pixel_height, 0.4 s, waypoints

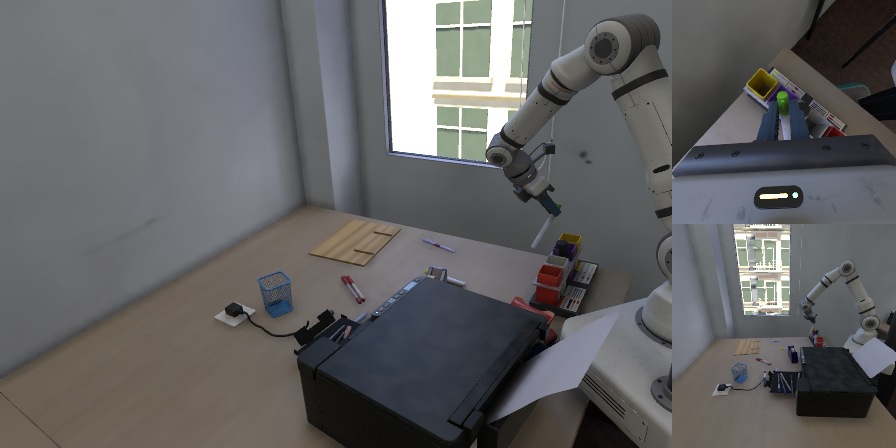R 517 570 1183, 62 79 -2, 12 -12 -99, 13. Base. Camera 785, -4 43 90, 100 9 0

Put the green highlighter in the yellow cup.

R578190245513521463496 B500500500
